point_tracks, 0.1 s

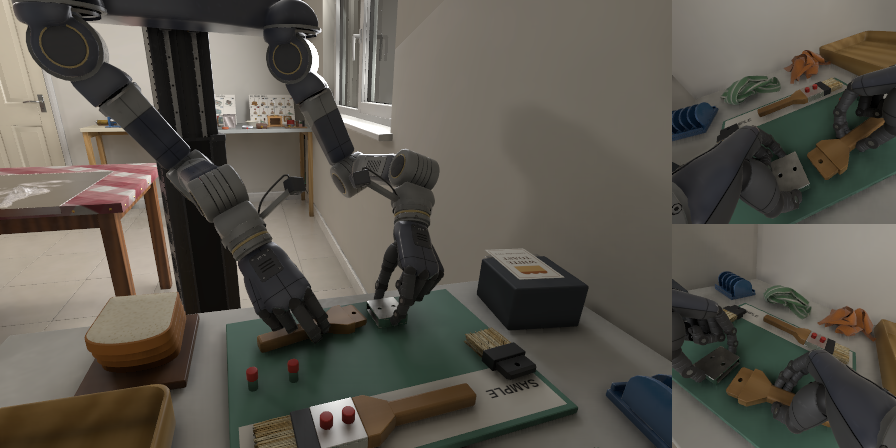R -34 148 544, 36 80 49, 44 31 -84, 17, tips 15 30 124, 24 62 125, 7 62 125, -10 42 56, -22 42 51. L 83 131 585, -35 91 22, -29 -33 90, 31, tips 16 -15 124, 15 -77 125, 6 -45 62, -10 -42 56, -22 -42 51. Base. Camera 355, 1 -94 -35
0: (276.9, 262.4, 0.486)
1: (307.4, 316.2, 0.560)
2: (317.2, 329.7, 0.529)
3: (0.015, 0.030, 0.124)
4: (0.024, 0.062, 0.125)
5: (0.007, 0.062, 0.125)
6: (-0.010, 0.042, 0.056)
7: (-0.022, 0.042, 0.051)
10: (417.5, 237.1, 0.558)
11: (380.8, 296.9, 0.608)
12: (394.2, 314.1, 0.562)
13: (0.016, -0.015, 0.124)
14: (0.015, -0.077, 0.125)
15: (0.006, -0.045, 0.062)
16: (-0.010, -0.042, 0.056)
17: (-0.022, -0.042, 0.051)
base: (0.000, 0.000, 0.000)

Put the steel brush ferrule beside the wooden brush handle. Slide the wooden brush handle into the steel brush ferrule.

0: (277.4, 263.7, 0.486)
1: (309.6, 319.8, 0.554)
2: (315.4, 327.9, 0.536)
3: (0.017, 0.048, 0.118)
4: (0.022, 0.053, 0.122)
5: (0.006, 0.054, 0.122)
6: (-0.011, 0.042, 0.056)
10: (417.0, 239.1, 0.559)
11: (382.2, 300.8, 0.602)
12: (391.6, 313.2, 0.570)
13: (0.016, -0.025, 0.123)
14: (0.017, -0.066, 0.124)
15: (0.006, -0.045, 0.063)
17: (-0.021, -0.042, 0.051)
